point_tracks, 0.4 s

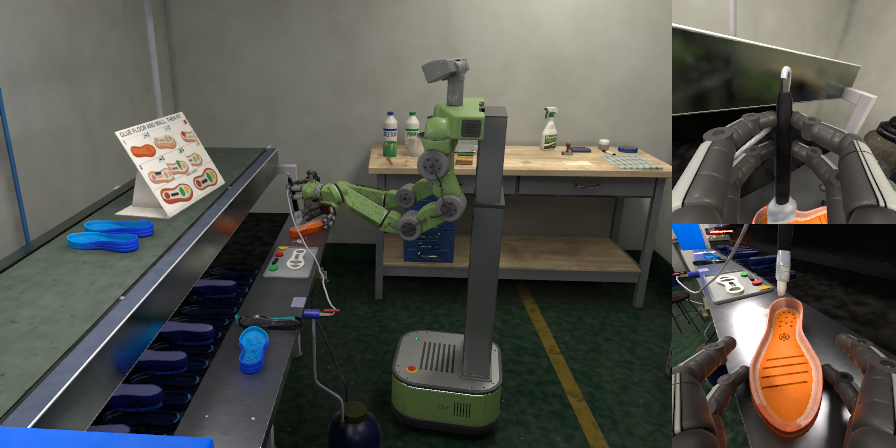R -93 -9 2564, -55 58 -60, -81 -19 56, 103, tips 18 -57 146, 18 62 147, -18 48 147, -18 -46 147. L -180 -148 2408, -75 -11 65, 63 -40 66, 9, tips 18 12 145, 18 -13 145, -18 -14 146, -18 13 146. Base. Camera 869, -1 -94 -33
0: (329.0, 205.7, 2.636)
1: (325.1, 223.7, 2.530)
2: (303.1, 218.5, 2.599)
3: (0.018, -0.057, 0.146)
4: (0.018, 0.062, 0.147)
5: (-0.018, 0.048, 0.147)
6: (-0.018, -0.046, 0.147)
10: (312.8, 189.4, 2.330)
11: (294.0, 186.0, 2.418)
12: (289.3, 188.5, 2.398)
13: (0.018, 0.012, 0.145)
14: (0.018, -0.013, 0.145)
15: (-0.018, -0.014, 0.146)
16: (-0.018, 0.013, 0.146)
base: (0.000, 0.000, 0.000)

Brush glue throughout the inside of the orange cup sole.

0: (328.9, 205.7, 2.636)
1: (325.0, 223.7, 2.530)
2: (303.0, 218.5, 2.599)
5: (-0.018, 0.046, 0.147)
6: (-0.018, -0.044, 0.147)
10: (311.4, 190.7, 2.336)
11: (293.1, 187.1, 2.424)
12: (289.6, 188.8, 2.411)
13: (0.018, -0.010, 0.133)
14: (0.018, 0.021, 0.125)
15: (-0.018, 0.019, 0.127)
16: (-0.018, -0.019, 0.127)
